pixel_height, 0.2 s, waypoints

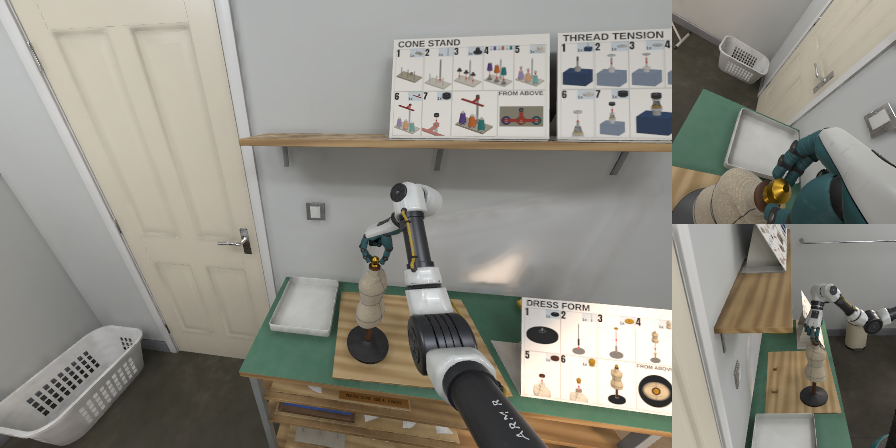R 118 393 558, 1 100 0, -90 1 43, 25, tips 16 27 124, 24 67 125, 6 67 125, -10 40 64, -21 39 58. Base. Camera 789, 0 44 90, 100 0 0

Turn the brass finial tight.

R374258396500487501493t499504500i500496500m500497500r500500502l500500502 B500500500
